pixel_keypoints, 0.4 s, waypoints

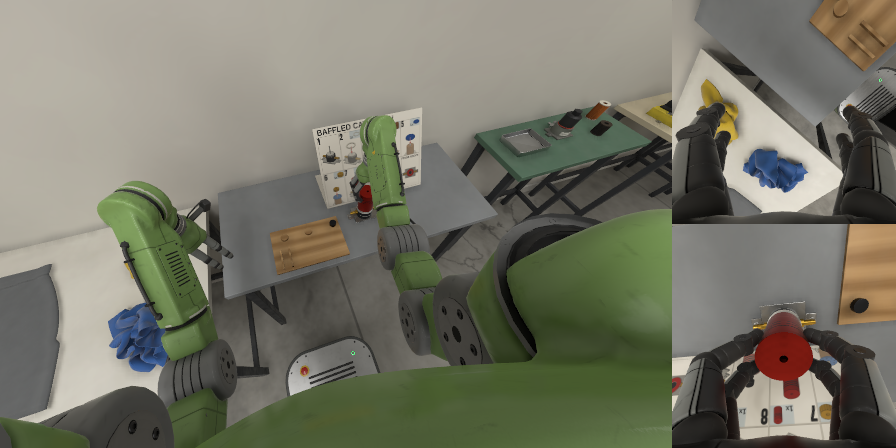R 111 -107 819, 0 53 85, -97 20 -13, 42, tips 19 -29 146, 18 29 146, -18 28 146, -18 -28 146. L -359 55 625, -10 32 94, 81 57 -11, 126, tips 18 74 147, 18 -74 147, -18 -74 147, -18 74 147. Base. Head -17 57. Camera 753, 0 -54 -84

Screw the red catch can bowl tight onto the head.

R534417499535459484525449514t500516495i500475493m500476492r500523493 L344510499 B500500500
